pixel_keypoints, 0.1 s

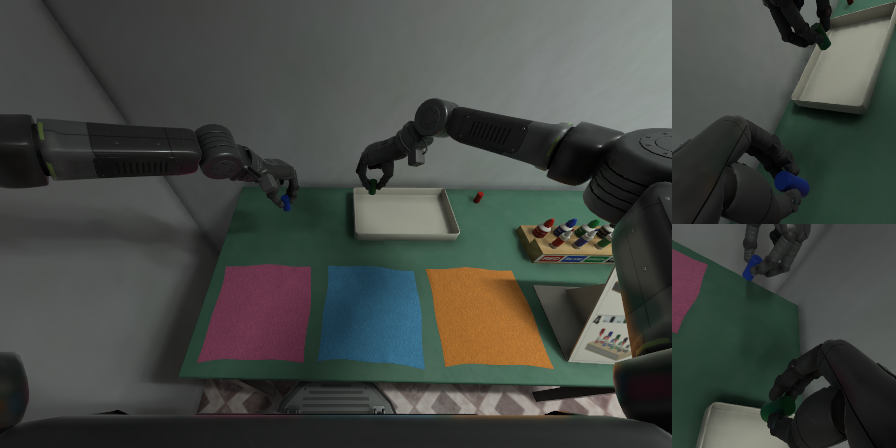R 96 -103 673, 0 62 79, -93 -28 22, 11, tips 14 33 124, 24 57 125, 6 61 125, -10 42 56, -22 42 51. L -126 -60 645, 0 61 79, -64 61 -47, 11, tips 15 -33 124, 24 -58 125, 6 -59 125, -10 -42 56, -22 -41 51. Base. Head 0 52. Camera 678, 0 -61 -79

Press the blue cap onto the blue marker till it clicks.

R549367495546429499538426494t502515495i499493497m500494498r499499501l501499501 L451404468455467477461459469t501486496i498508497m500507497r500500500l501500501 B500500500
